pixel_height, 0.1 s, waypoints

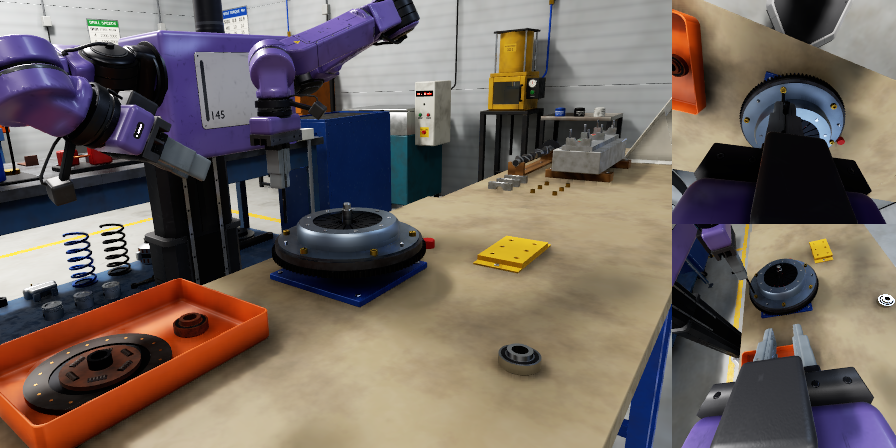R -194 97 636, 53 53 66, 78 0 -62, 26. L -115 177 923, 0 100 1, 53 0 85, 5. Base. Camera 361, -1 28 96, 100 5 0

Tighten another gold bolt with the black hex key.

R189166264499499501500 L279185174500501500495 B500500500
